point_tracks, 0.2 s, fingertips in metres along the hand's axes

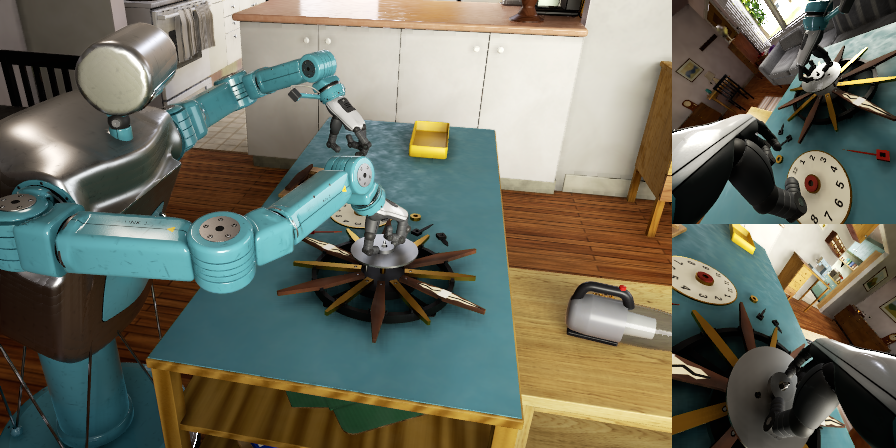R 100 55 1147, -1 88 47, 84 -25 49, 20, tips 16 22 107, 17 69 108, 6 45 62. L 28 -162 1369, -2 88 47, -80 -30 52, 29, tips 16 -17 107, 16 -77 107, 7 -44 74. Base. Camera 655, 1 -88 -47
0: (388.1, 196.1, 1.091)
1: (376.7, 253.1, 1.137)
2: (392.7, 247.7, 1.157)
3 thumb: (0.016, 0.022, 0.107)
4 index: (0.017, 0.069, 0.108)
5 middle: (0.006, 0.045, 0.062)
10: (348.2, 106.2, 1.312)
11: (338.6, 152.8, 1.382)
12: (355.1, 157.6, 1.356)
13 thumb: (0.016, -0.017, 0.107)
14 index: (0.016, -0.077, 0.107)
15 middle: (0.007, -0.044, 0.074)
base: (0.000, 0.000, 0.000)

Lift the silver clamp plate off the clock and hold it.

0: (388.3, 191.8, 1.087)
1: (380.0, 248.2, 1.137)
2: (390.0, 244.8, 1.149)
3 thumb: (0.017, 0.034, 0.103)
4 index: (0.019, 0.056, 0.102)
5 middle: (0.006, 0.044, 0.062)
10: (348.2, 106.3, 1.313)
11: (338.6, 152.9, 1.382)
12: (355.2, 157.7, 1.356)
13 thumb: (0.016, -0.018, 0.107)
14 index: (0.017, -0.077, 0.107)
